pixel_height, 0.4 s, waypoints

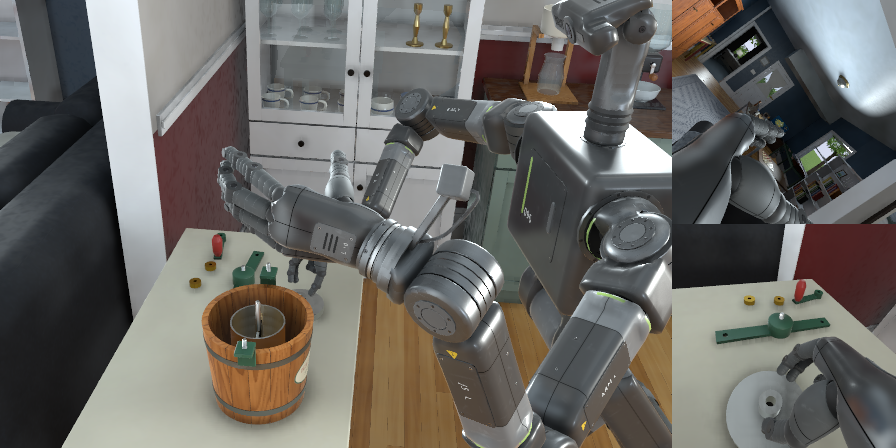R -45 895 1263, -33 90 -28, -66 0 75, 51, tips 15 14 125, 24 80 125, 7 80 125, -10 40 66, -21 39 59. L -41 284 621, -33 -16 93, 93 11 35, 96, tips 15 12 123, 21 -106 124, 4 -106 125, -13 -107 122, -28 -104 102. Base. Camera 964, 2 50 87, 100 -4 0

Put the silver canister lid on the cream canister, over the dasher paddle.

R300295037500500500499i500500500r500500500l500500500 L286159680500500500500 B500499500
